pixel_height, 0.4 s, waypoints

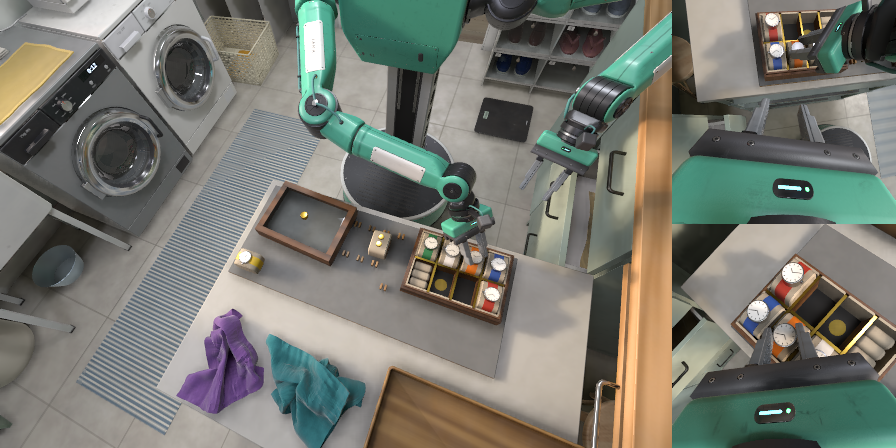R 259 797 284, 30 77 -56, -88 0 -47, 34. L 385 687 400, -36 82 -45, -78 0 63, 43. Camera 884, -10 89 44, 99 12 0

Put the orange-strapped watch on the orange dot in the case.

R475255087500500500515 L535189197
